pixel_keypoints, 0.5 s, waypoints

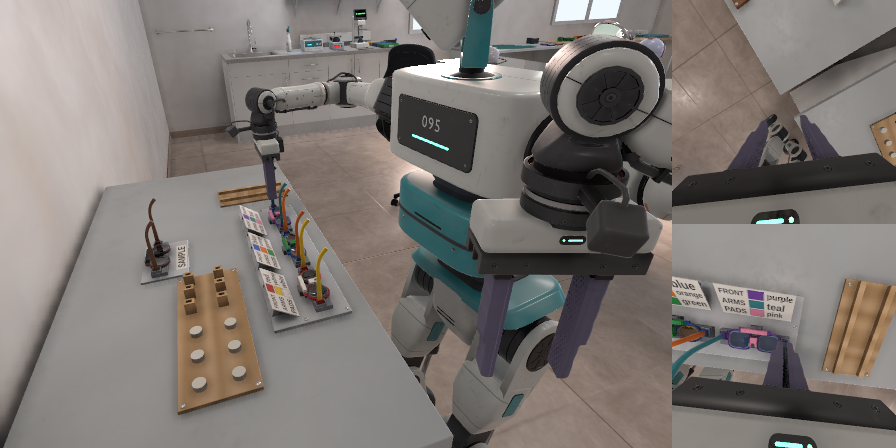R -182 -85 1141, 3 87 48, -33 -45 83, 5. L 184 134 396, 3 88 48, -100 0 6, 60. Base. Camera 534, -3 -88 -48

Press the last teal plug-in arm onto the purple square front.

R430384491435449487432442496 L711549500 B500500500
